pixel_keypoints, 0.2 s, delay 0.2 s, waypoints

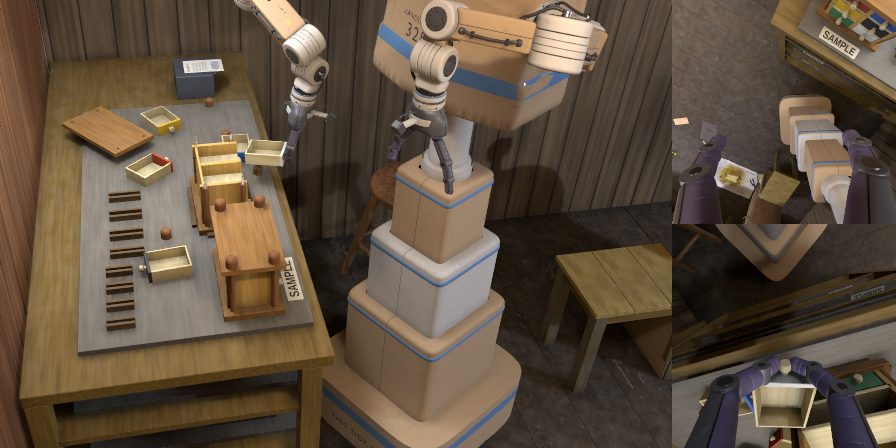R -113 -176 2030, -22 79 57, -11 56 -82, 6, tips 0 -10 145, 0 13 146. L 163 -104 1596, -4 79 61, -69 -47 56, 126, tips 0 75 146, 0 -74 147. Base. Camera 1205, 4 -79 -61

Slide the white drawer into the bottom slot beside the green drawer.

R472350501460410498462416502t500523488i500467481 L589339500555395500611444500 B500500500
